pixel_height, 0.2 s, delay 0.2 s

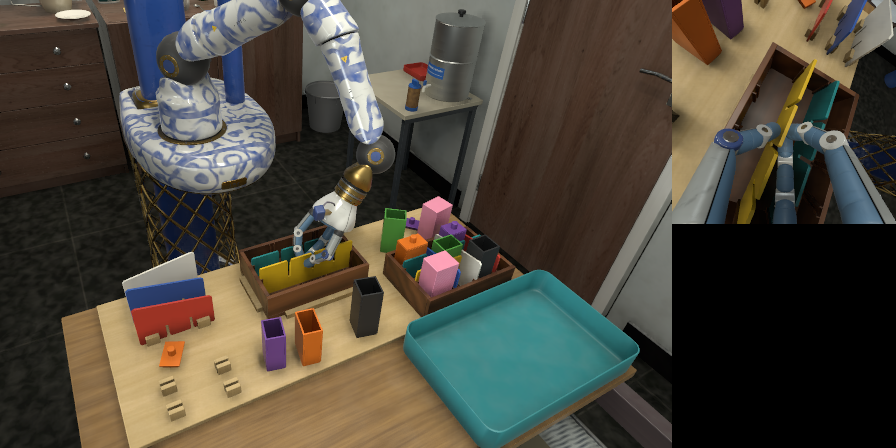R -23 674 762, -50 82 -29, -47 2 88, 5, tips 0 -13 146, 8 5 145, -6 6 146. Base. Camera 758, 3 61 79, 100 -6 0

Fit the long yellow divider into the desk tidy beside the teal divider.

R305234143498502498525t500490501i511506501m485507500 B500500500
